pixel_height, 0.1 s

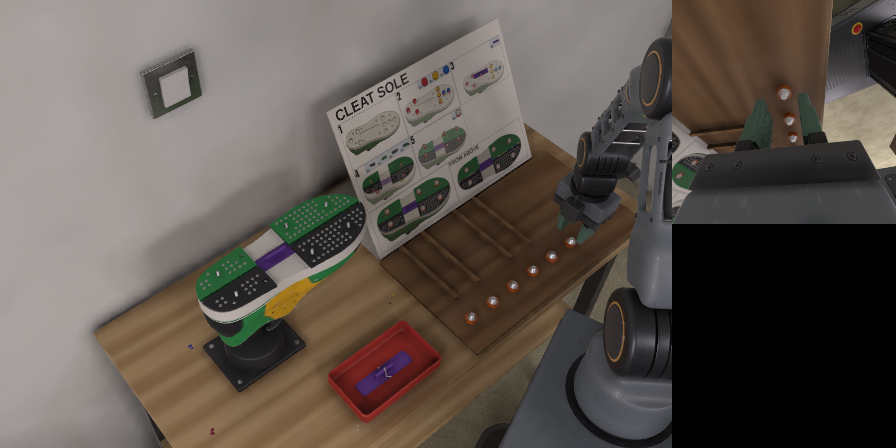R 428 1058 873, 0 100 0, 64 0 -77, 34. Camera 1118, -1 77 64, 100 1 0

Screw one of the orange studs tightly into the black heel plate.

R572233039500500500500
